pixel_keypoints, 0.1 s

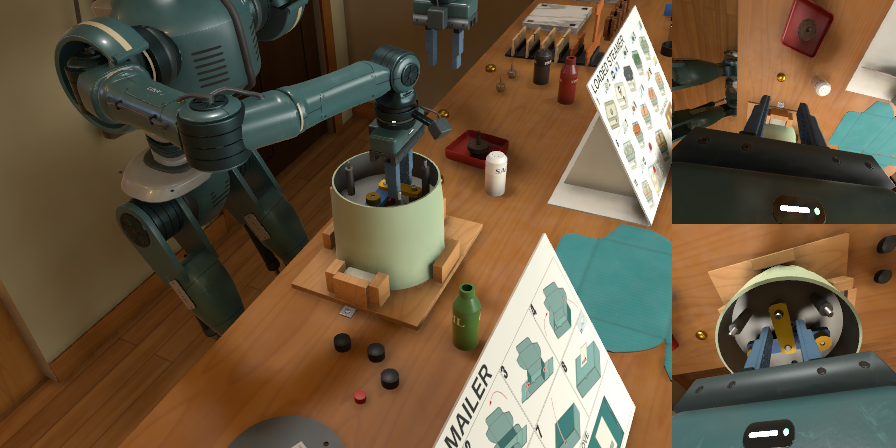R 108 -67 1076, 10 80 60, -50 56 -66, 34. L 212 -320 1238, 10 79 60, 86 24 -46, 38. Base. Camera 761, -10 -80 -60

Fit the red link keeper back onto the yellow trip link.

R559331489569415490556439490
